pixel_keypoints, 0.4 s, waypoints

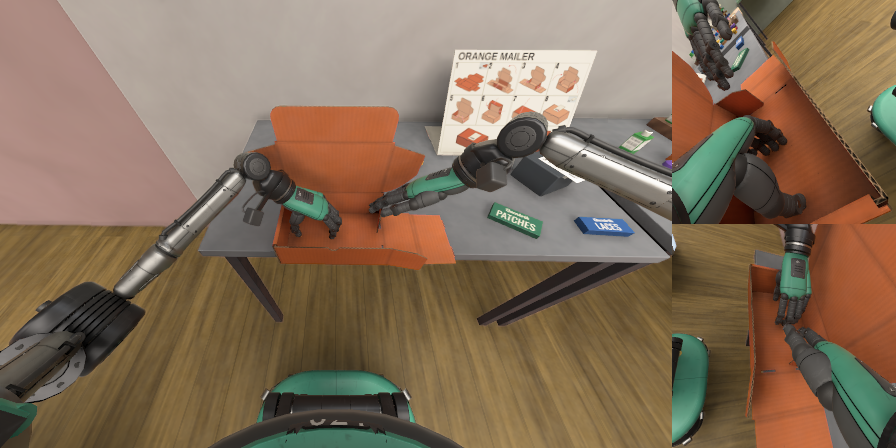R 165 11 457, 4 80 60, -83 -30 47, 30, tips 55 104 74, 27 143 97, 4 153 102, -17 142 101, -40 123 85. L -52 23 562, 0 60 80, -100 -1 1, 68, tips 15 -5 124, 21 -88 125, 4 -88 125, -13 -88 122, -27 -91 109. Base. Head 0 43. Camera 1255, 0 -61 -79

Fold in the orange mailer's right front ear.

R632493396615564463586549438t500500501i500500500m500500500r500503496l500500500 L474468519462516515494516515t500497501i500502500m500500500r500500500l500500500 B500500500
